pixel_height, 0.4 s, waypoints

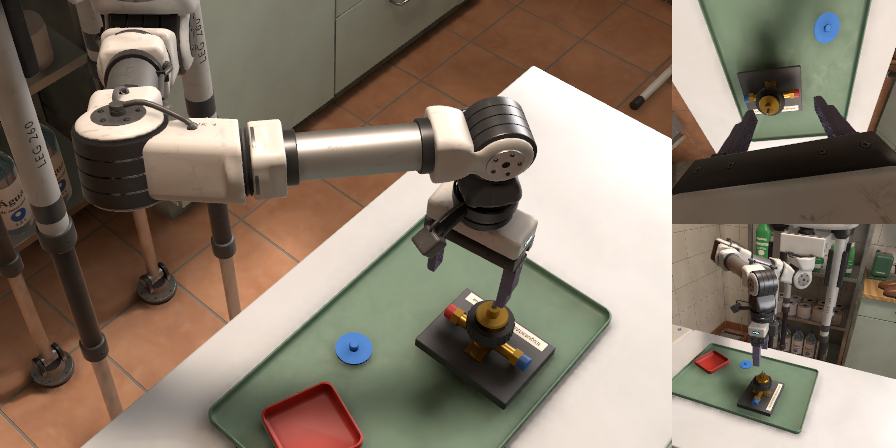R 162 860 651, 0 100 0, -82 0 58, 80. Camera 1010, 1 76 65, 100 -1 0

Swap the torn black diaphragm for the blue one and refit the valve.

R485294119500513500500
